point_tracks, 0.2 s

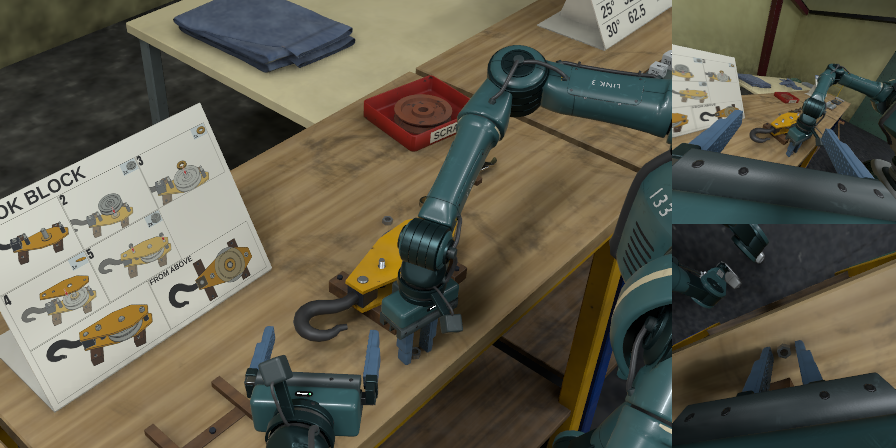R 120 189 1325, -1 77 64, -79 38 -48, 32. L -18 134 1001, 13 -57 81, 99 2 -14, 110. Base. Camera 996, 0 -78 -63
0: (420.0, 290.4, 1.249)
1: (427.0, 340.4, 1.337)
2: (401.3, 355.7, 1.313)
10: (303.0, 419.2, 0.904)
11: (376.4, 342.3, 0.992)
12: (263.9, 338.0, 1.011)
base: (0.000, 0.000, 0.000)

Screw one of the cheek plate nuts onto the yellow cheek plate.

0: (420.1, 290.3, 1.249)
1: (419.7, 344.7, 1.330)
2: (408.8, 351.2, 1.320)
